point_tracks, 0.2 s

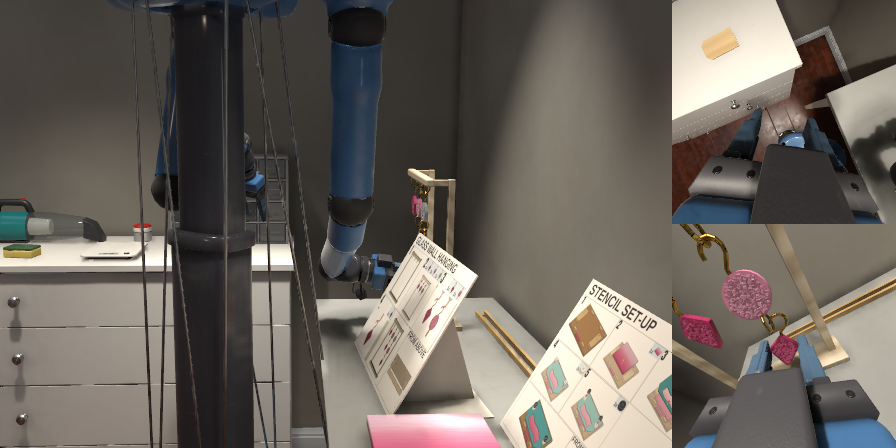R 211 137 1825, 98 14 11, 3 50 -87, 39. L -228 -30 1990, 14 80 58, 87 18 -47, 61. Base. Camera 554, 1 -99 -16
0: (371.5, 270.1, 1.811)
1: (415.8, 269.9, 1.850)
2: (418.8, 282.9, 1.799)
10: (244.2, 176.4, 1.920)
11: (265.4, 215.0, 1.971)
12: (241.9, 209.9, 2.009)
base: (0.000, 0.000, 0.000)

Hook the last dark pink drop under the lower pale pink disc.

0: (371.0, 270.2, 1.815)
1: (415.4, 271.8, 1.851)
2: (418.1, 282.1, 1.804)
10: (244.1, 176.5, 1.921)
11: (265.3, 215.0, 1.972)
12: (241.9, 209.9, 2.009)
